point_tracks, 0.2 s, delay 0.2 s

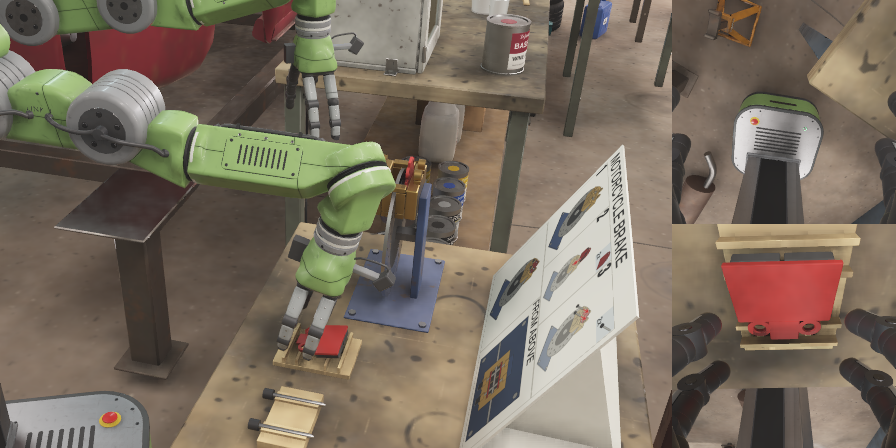R -42 142 1078, -27 79 55, -24 49 -84, 78, tips 18 -47 146, 18 47 147, -18 47 147, -18 -47 147. L -43 -189 1358, -3 86 52, 33 49 -80, 126, tips 18 74 147, 18 -74 147, -18 -74 147, -18 74 147. Base. Camera 1520, 3 -86 -51
0: (328.1, 258.5, 1.013)
1: (314.6, 304.0, 1.119)
2: (295.4, 346.0, 1.037)
3: (0.018, -0.047, 0.146)
4: (0.018, 0.047, 0.147)
5: (-0.018, 0.047, 0.147)
6: (-0.018, -0.047, 0.147)
10: (311.7, 49.6, 1.296)
11: (324.0, 132.2, 1.299)
12: (298.7, 100.5, 1.416)
13: (0.018, 0.074, 0.147)
14: (0.018, -0.074, 0.147)
15: (-0.018, -0.074, 0.147)
16: (-0.018, 0.074, 0.147)
base: (0.000, 0.000, 0.000)

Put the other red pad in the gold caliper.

0: (327.9, 265.7, 1.019)
1: (315.0, 310.5, 1.125)
2: (295.9, 352.8, 1.043)
10: (311.6, 49.6, 1.296)
11: (323.9, 132.2, 1.299)
12: (298.6, 100.5, 1.416)
